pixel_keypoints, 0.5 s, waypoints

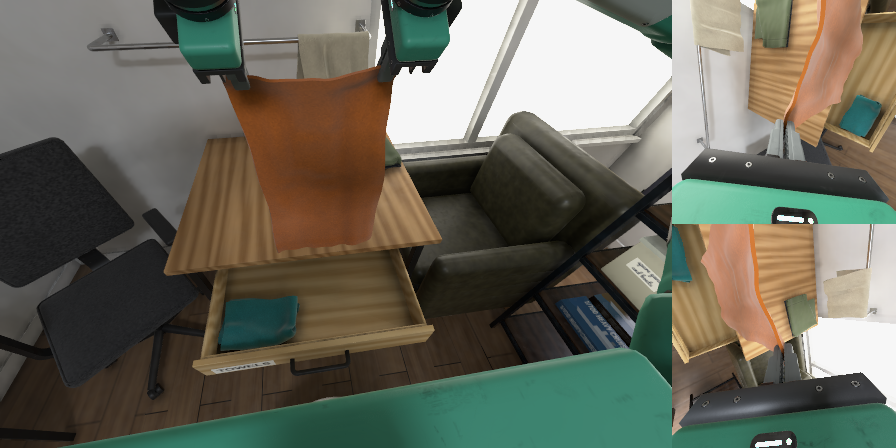R 70 -218 366, -9 5 99, -12 -99 4, 3. L -128 -196 346, -9 7 99, 11 99 -6, 4. Base. Head -9 49. Camera 1441, 0 -66 -75

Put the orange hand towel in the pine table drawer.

R603326999580408835578396847 L478342999481427850480409871 B500500500 E500500
